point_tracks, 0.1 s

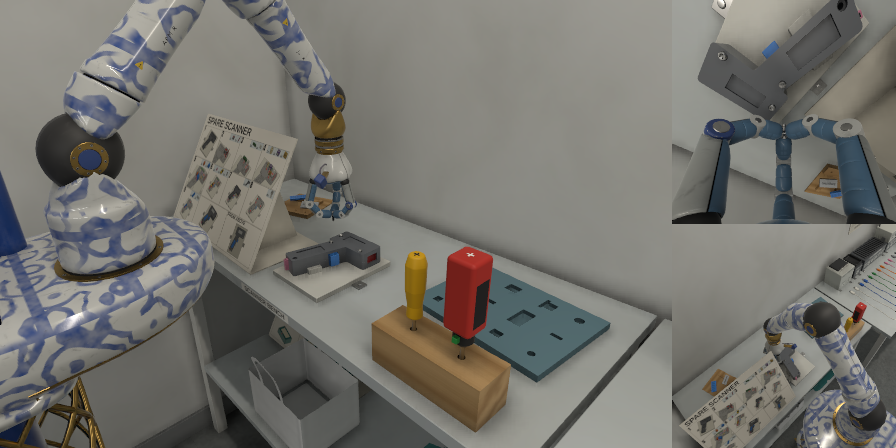R -6 -16 1028, 5 90 43, -74 -25 62, 5, tips 0 -11 132, 10 5 132, -8 4 132. Base. Camera 1303, -5 -91 -42
0: (329.4, 163.2, 0.977)
1: (336.5, 216.9, 1.020)
2: (328.2, 214.2, 1.035)
3: (0.000, -0.011, 0.132)
4: (0.010, 0.005, 0.132)
5: (-0.008, 0.004, 0.132)
base: (0.000, 0.000, 0.000)

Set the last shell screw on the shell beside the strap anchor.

0: (321.4, 171.3, 0.934)
1: (327.7, 226.9, 0.978)
2: (321.3, 224.2, 0.991)
3: (0.000, -0.008, 0.130)
4: (0.006, 0.003, 0.129)
5: (-0.004, 0.002, 0.129)
